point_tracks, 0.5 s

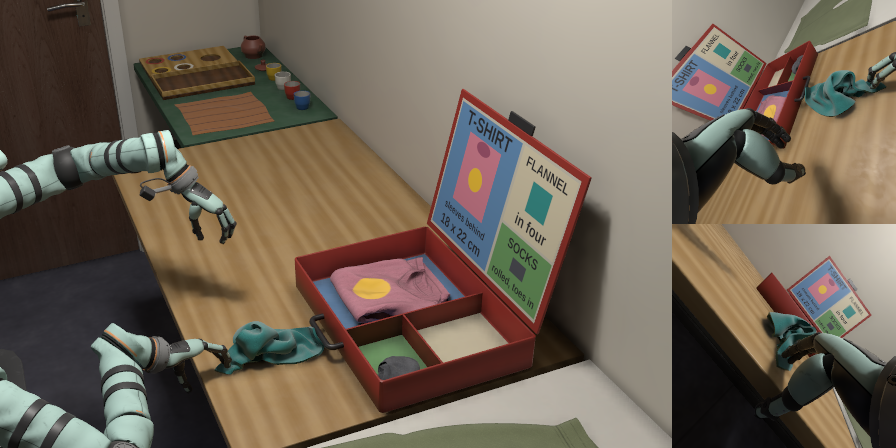R -245 284 1681, 36 72 59, 79 -57 22, 70, tips 12 -2 105, 17 81 106, 3 81 105. L -251 25 1799, 2 86 51, -98 -9 20, 35, tips 13 -16 105, 18 -63 105, 4 -63 105. Base. Camera 1882, -2 -86 -51
0: (175.4, 331.9, 1.610)
1: (185.4, 387.8, 1.671)
2: (224.7, 358.6, 1.690)
3: (0.012, -0.002, 0.105)
4: (0.017, 0.081, 0.106)
5: (0.003, 0.081, 0.105)
10: (205.2, 183.0, 1.737)
11: (198.1, 234.1, 1.804)
12: (223.8, 236.7, 1.793)
13: (0.013, -0.016, 0.105)
14: (0.018, -0.063, 0.105)
15: (0.004, -0.063, 0.105)
base: (0.000, 0.000, 0.000)

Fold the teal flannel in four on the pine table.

0: (175.9, 335.1, 1.614)
1: (185.8, 390.6, 1.675)
2: (224.9, 361.6, 1.694)
4: (0.018, 0.080, 0.105)
10: (205.1, 183.0, 1.737)
11: (198.1, 234.1, 1.804)
12: (223.7, 236.7, 1.793)
